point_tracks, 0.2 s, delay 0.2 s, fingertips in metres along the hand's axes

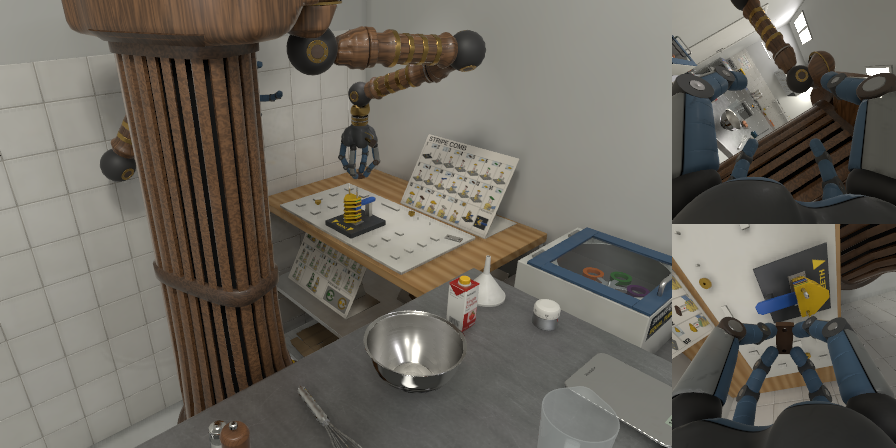R 83 -191 1869, 0 88 48, -92 -19 35, 35, tips 0 -27 179, 29 1 179, 0 27 177, -26 0 178. L -251 -430 1647, 65 2 -76, 1 -100 -1, 138, tips 0 79 179, 78 0 179, 0 -79 179, -78 0 179. Base. Camera 1714, -2 -90 -44
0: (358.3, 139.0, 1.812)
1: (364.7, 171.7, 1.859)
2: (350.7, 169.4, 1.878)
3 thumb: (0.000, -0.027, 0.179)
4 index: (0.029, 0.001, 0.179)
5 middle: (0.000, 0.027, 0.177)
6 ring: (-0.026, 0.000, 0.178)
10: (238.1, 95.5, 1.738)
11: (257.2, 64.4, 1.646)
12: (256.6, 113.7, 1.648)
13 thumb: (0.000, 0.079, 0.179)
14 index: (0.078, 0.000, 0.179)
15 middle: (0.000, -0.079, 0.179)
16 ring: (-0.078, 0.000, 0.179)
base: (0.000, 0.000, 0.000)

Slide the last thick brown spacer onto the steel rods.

0: (353.7, 141.0, 1.767)
1: (358.4, 173.4, 1.822)
2: (347.3, 172.9, 1.826)
3 thumb: (0.000, -0.024, 0.177)
4 index: (0.023, -0.004, 0.176)
5 middle: (0.000, 0.026, 0.177)
6 ring: (-0.025, 0.001, 0.177)
10: (238.1, 95.4, 1.738)
11: (257.2, 64.3, 1.646)
12: (256.6, 113.6, 1.647)
14 index: (0.079, 0.000, 0.179)
16 ring: (-0.079, 0.000, 0.179)
